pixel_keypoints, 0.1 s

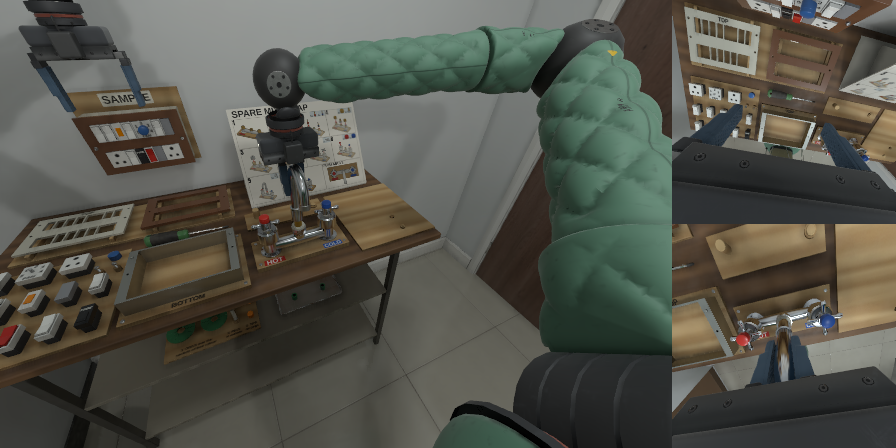R -94 -80 541, 0 78 63, 91 -25 31, 21. L -471 -249 498, 0 78 62, 92 -24 31, 110. Base. Head -23 38. Camera 1294, 0 -78 -62

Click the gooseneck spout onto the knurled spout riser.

R451376523453456525462453513 L230205500 B500500500
